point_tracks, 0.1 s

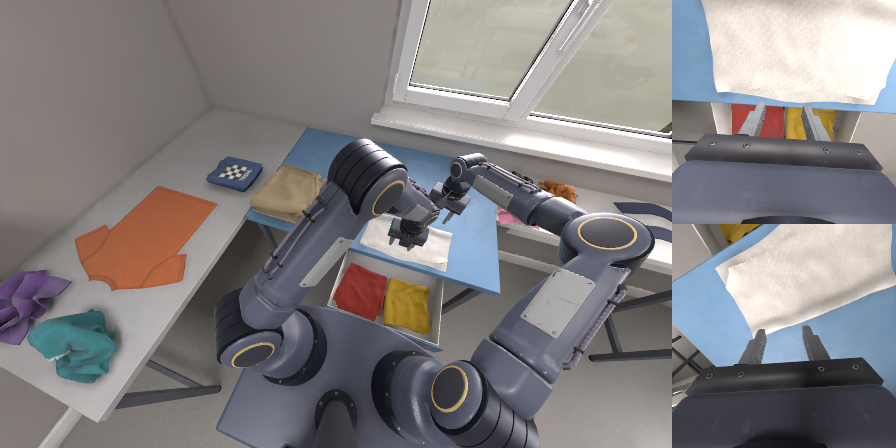R 358 -28 792, 0 56 83, -78 -52 34, 52. L 224 70 781, 1 48 88, 93 31 -18, 52. Base. Camera 1554, 0 -56 -83
0: (450.7, 192.3, 0.693)
1: (445.8, 220.3, 0.780)
2: (426.7, 210.0, 0.805)
10: (409.2, 227.4, 0.675)
11: (409.6, 246.6, 0.774)
12: (389.2, 239.8, 0.787)
base: (0.000, 0.000, 0.000)

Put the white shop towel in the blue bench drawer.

0: (450.8, 192.2, 0.692)
1: (445.9, 220.2, 0.780)
2: (426.7, 209.9, 0.804)
10: (412.1, 226.0, 0.671)
11: (413.3, 244.7, 0.771)
12: (392.7, 238.3, 0.785)
